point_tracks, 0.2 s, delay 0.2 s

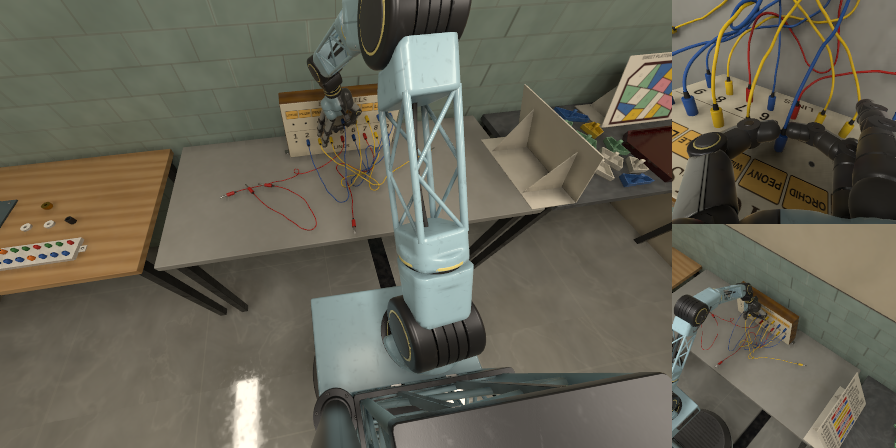R 34 -393 976, 24 30 92, -90 42 10, 5, tips 0 -17 157, 30 101 174, 0 11 159, -30 102 173. Base. Camera 781, 0 -53 -85
0: (336.4, 103.5, 0.865)
1: (346.2, 124.6, 0.975)
2: (340.7, 127.4, 0.977)
3: (0.000, -0.017, 0.157)
4: (0.030, 0.101, 0.174)
5: (0.000, 0.011, 0.159)
6: (-0.030, 0.102, 0.173)
base: (0.000, 0.000, 0.000)

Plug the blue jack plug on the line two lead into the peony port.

0: (335.8, 101.0, 0.873)
1: (344.9, 122.4, 0.983)
2: (340.5, 124.7, 0.985)
3: (0.000, -0.003, 0.150)
4: (0.030, 0.100, 0.175)
5: (0.000, -0.010, 0.145)
6: (-0.030, 0.097, 0.175)
